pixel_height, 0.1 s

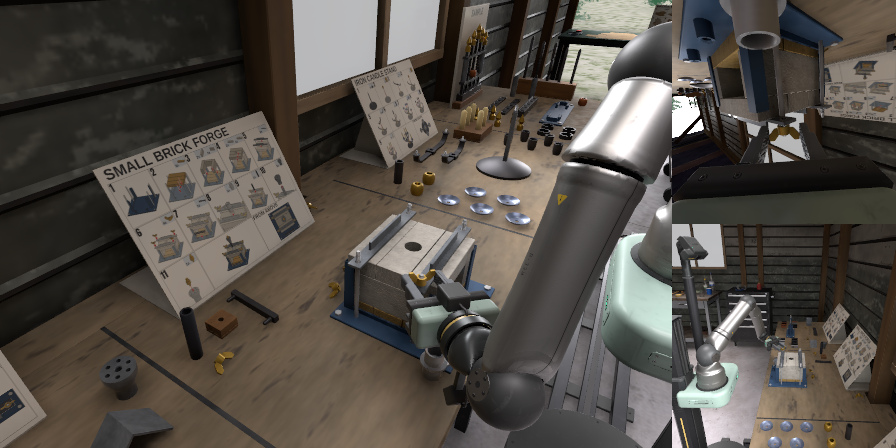R 135 409 506, -20 13 97, -98 0 -20, 43. Base. Camera 556, 0 52 86, 100 0 0

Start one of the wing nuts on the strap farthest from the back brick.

R422280147500500500514 B500500500
